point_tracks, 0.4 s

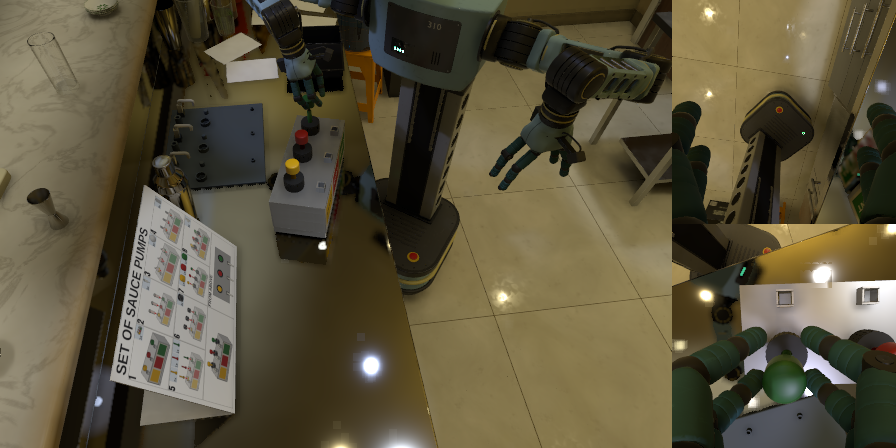R -58 -328 1199, 30 61 73, -18 79 -59, 23, tips 18 -19 131, 19 19 131, -19 22 132, -19 -22 132. L 383 -104 910, 0 60 80, -96 22 -16, 112, tips 19 66 131, 19 -66 131, -19 -66 131, -19 66 131. Base. Camera 1000, 0 -60 -80
0: (295.9, 56.4, 1.112)
1: (314.5, 91.8, 1.212)
2: (311.0, 102.1, 1.187)
3: (0.018, -0.019, 0.131)
4: (0.019, 0.019, 0.131)
5: (-0.019, 0.022, 0.132)
6: (-0.019, -0.022, 0.132)
10: (551.5, 123.0, 0.814)
11: (498.6, 176.8, 0.900)
12: (558.5, 163.5, 0.921)
13: (0.019, 0.066, 0.131)
14: (0.019, -0.066, 0.131)
15: (-0.019, -0.066, 0.131)
16: (-0.019, 0.066, 0.131)
base: (0.000, 0.000, 0.000)

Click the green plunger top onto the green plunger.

0: (297.3, 59.7, 1.115)
1: (315.7, 94.5, 1.215)
2: (312.6, 104.9, 1.190)
3: (0.018, -0.019, 0.132)
4: (0.019, 0.019, 0.132)
5: (-0.019, 0.000, 0.124)
6: (-0.019, -0.001, 0.124)
10: (551.4, 122.3, 0.814)
11: (498.5, 176.1, 0.900)
12: (558.3, 162.9, 0.921)
